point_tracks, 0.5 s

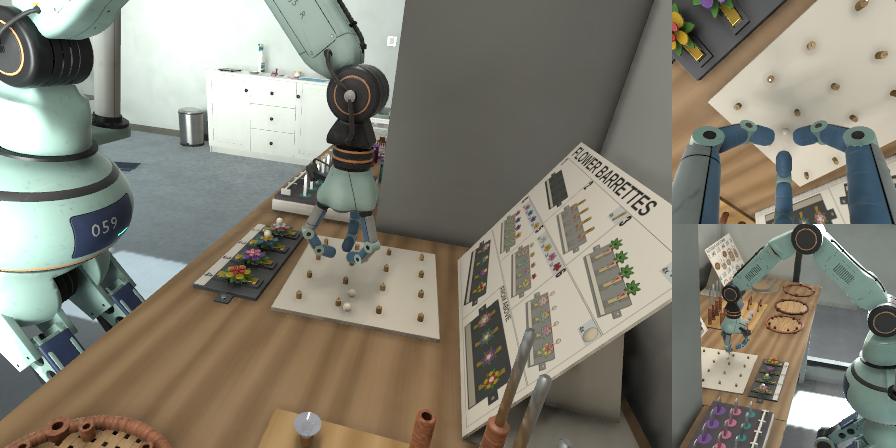R 11 51 654, -8 91 41, 98 -1 21, 23, tips 0 -20 133, 17 10 133, -17 10 133. Base. Camera 383, 8 -91 -41
0: (348.9, 184.0, 0.605)
1: (328.7, 255.1, 0.650)
2: (355.0, 254.5, 0.659)
3: (0.000, -0.020, 0.133)
4: (0.017, 0.010, 0.133)
5: (-0.017, 0.010, 0.133)
base: (0.000, 0.000, 0.000)

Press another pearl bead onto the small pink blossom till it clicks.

0: (361.8, 204.0, 0.600)
1: (340.6, 274.3, 0.644)
2: (367.6, 274.4, 0.650)
